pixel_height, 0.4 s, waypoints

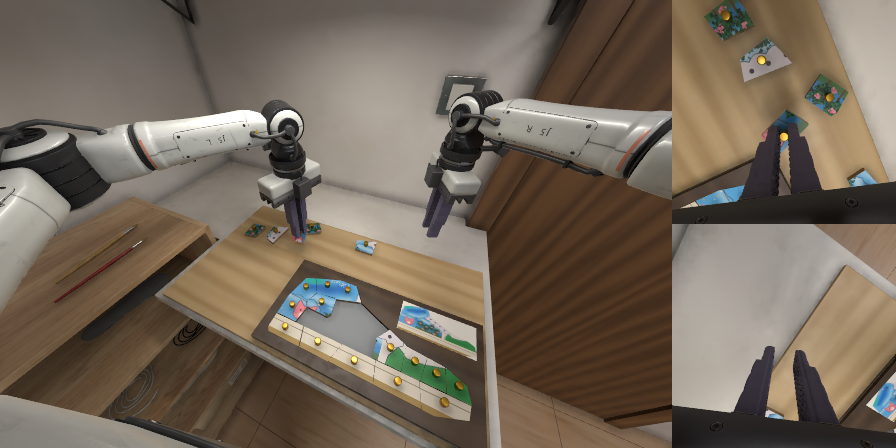R 230 368 399, 0 100 0, 0 0 -100, 24. L -93 386 408, 0 100 2, 67 -1 74, 10. Base. Camera 463, 0 67 75, 100 0 0

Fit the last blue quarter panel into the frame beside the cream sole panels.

R430226095500500500500 L310254078498582501490 B500500500
